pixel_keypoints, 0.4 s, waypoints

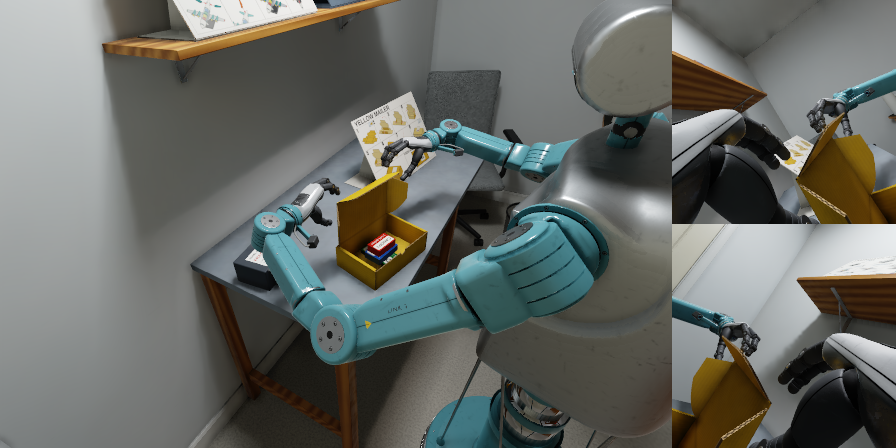R 177 -161 1059, -55 83 7, -71 -43 -56, 64, tips 15 7 124, 21 87 125, 4 86 125. L -12 -45 921, 51 19 84, -19 98 -10, 65, tips 15 -7 124, 22 -86 126, 4 -87 125. Base. Camera 734, -5 -80 -60

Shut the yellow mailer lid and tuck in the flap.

R578378496563438483547419500t500510500i500493500m500496500 L477461516502495513504455516t500492500i500505500m500505501 B500500500
